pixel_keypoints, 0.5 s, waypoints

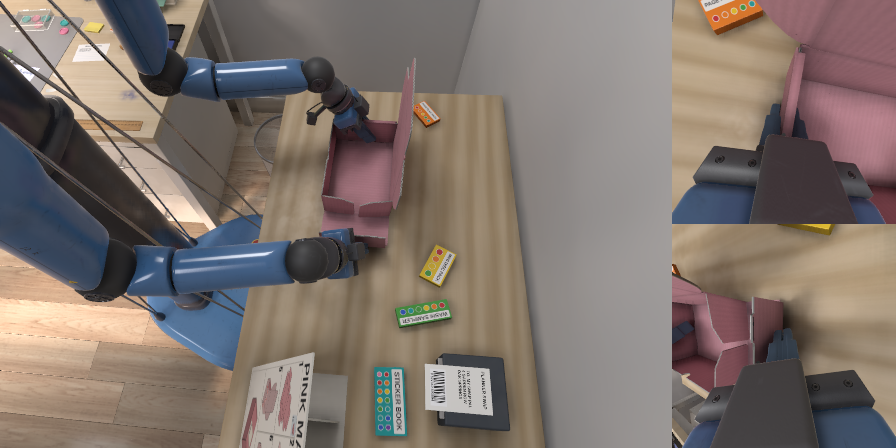R 54 55 882, 47 -3 88, 12 99 -3, 1. L 86 -231 1034, 57 42 71, -11 89 -44, 14. Base. Camera 1591, -5 -45 -89

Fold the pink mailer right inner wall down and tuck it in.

R501508466525480471529528469 L506327509532376509533363506 B500500500
